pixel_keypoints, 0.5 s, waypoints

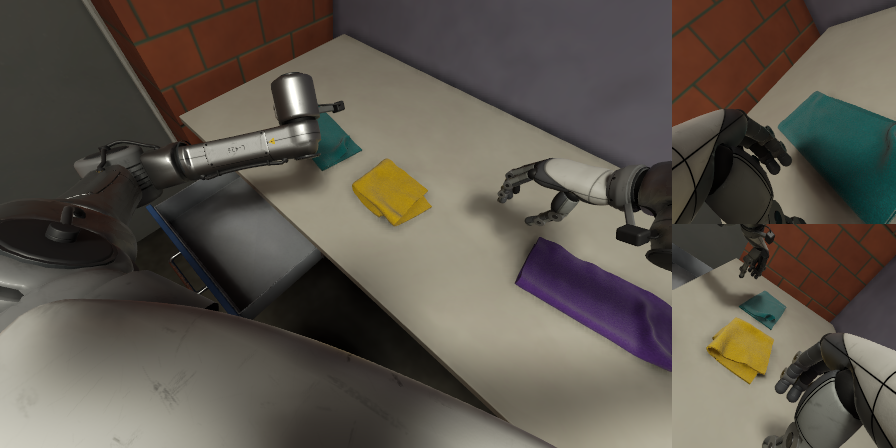R 353 -31 542, -8 42 91, -54 -78 31, 45, tips 14 20 134, 25 81 135, 6 81 135, -12 82 131. L -98 -228 734, -2 45 89, 34 84 -42, 55, tips 13 -15 134, 25 -87 136, 7 -86 135, -12 -87 131. Base. Head 22 58. Camera 1431, 0 -53 -85

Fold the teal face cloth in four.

R740429486700503488673461491t500500500i500500500m500500500r500500500 L487306569495375557483354551t500500500i500500500m500500500r500500500 B500500500
